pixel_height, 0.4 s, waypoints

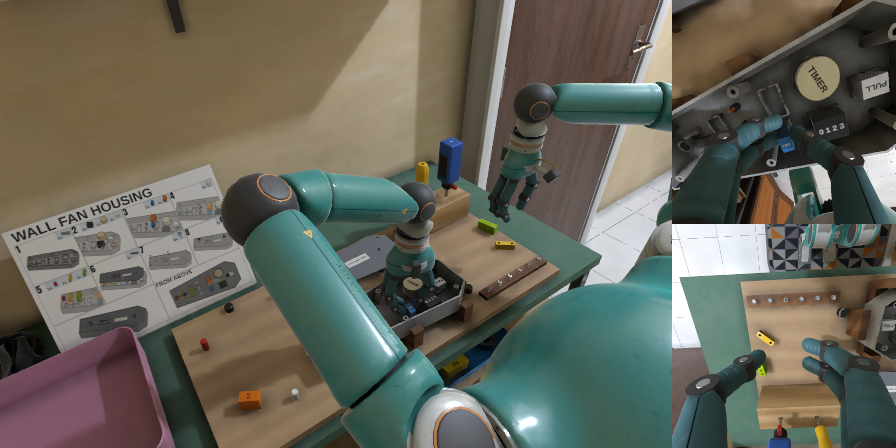R 337 563 761, -1 100 0, -85 -1 -53, 39, tips 0 -29 145, 12 28 147, -12 28 147. L 92 653 590, -4 100 -4, 99 4 14, 8, tips 0 14 146, 12 -10 146, -12 -12 147. Base. Camera 736, -5 60 80, 100 7 0

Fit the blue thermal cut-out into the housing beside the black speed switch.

R511207173500500500501t500501500i500499500m500500500 L406302080493500496496t500498499i500500500m500503499 B500500500
